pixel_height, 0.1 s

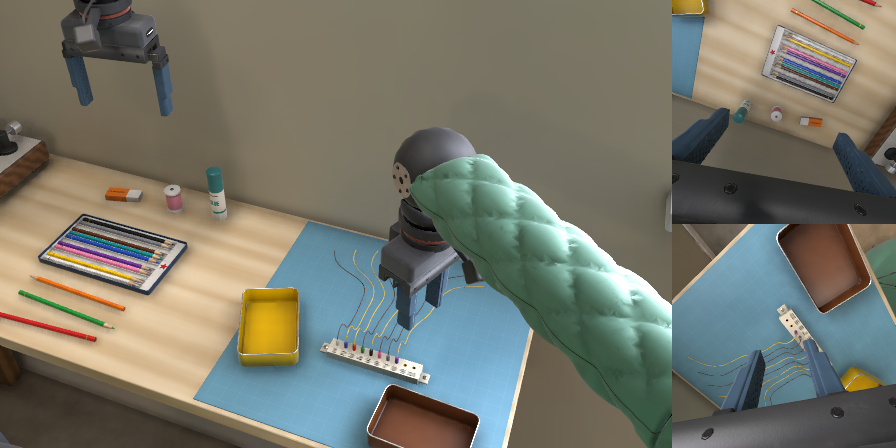R 103 633 583, 0 100 0, -71 0 -70, 42. L -293 497 845, 0 100 0, -97 0 22, 110. Camera 754, 0 65 76, 100 0 0

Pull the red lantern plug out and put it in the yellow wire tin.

R398308110500485500500 L124099257500500500500
